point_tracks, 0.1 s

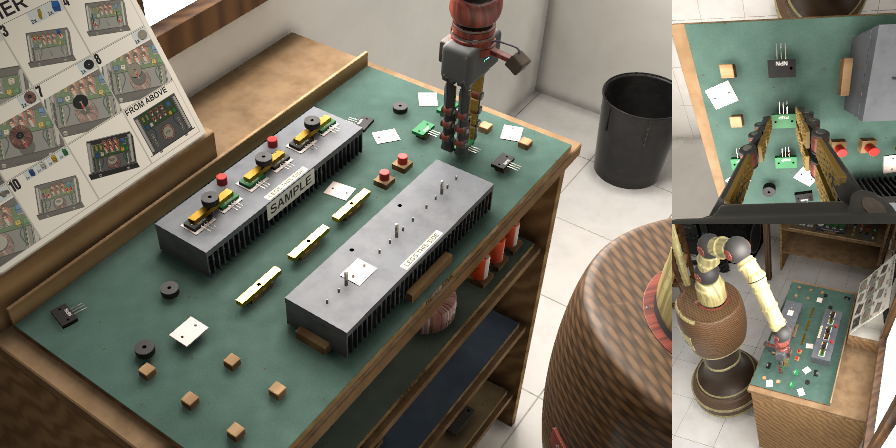R 204 -142 1416, 2 75 67, -61 54 -58, 35. Base. Camera 890, -2 -74 -67
0: (468.5, 69.9, 1.336)
1: (471.1, 126.2, 1.432)
2: (453.2, 142.5, 1.400)
base: (0.000, 0.000, 0.000)

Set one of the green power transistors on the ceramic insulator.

0: (467.7, 60.1, 1.318)
1: (464.7, 122.9, 1.404)
2: (458.1, 128.9, 1.392)
